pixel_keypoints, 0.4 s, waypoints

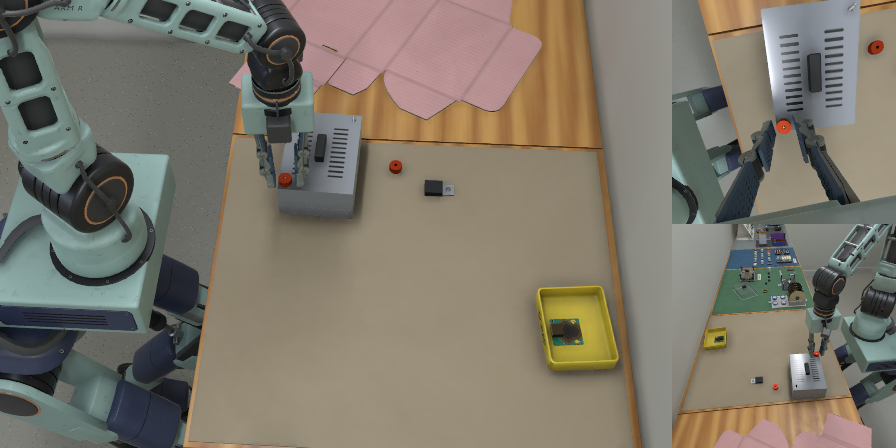R -75 -76 1367, 1 56 83, 100 -5 2, 29. Base. Camera 1176, -1 -57 -82

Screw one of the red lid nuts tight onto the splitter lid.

R443342500437430496460414504 B500500500
